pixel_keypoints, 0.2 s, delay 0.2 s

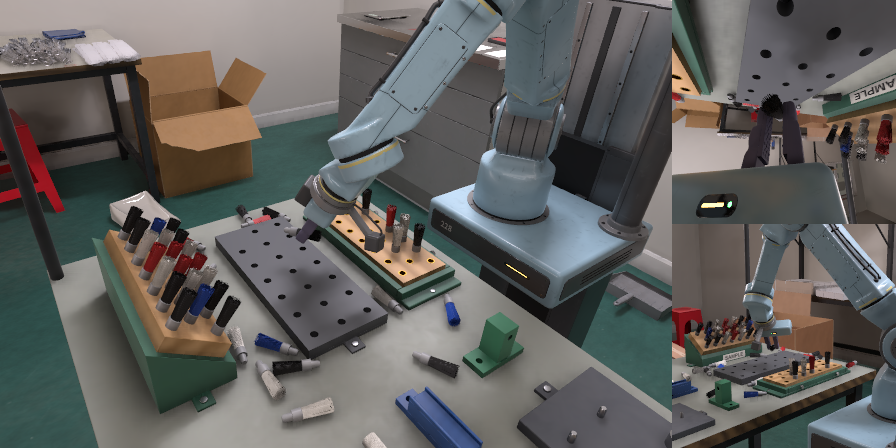R -49 15 768, -46 59 67, -33 58 -74, 13. Base. Camera 1307, 3 -85 -53

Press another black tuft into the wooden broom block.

R508438487480504490478519505 B500500500
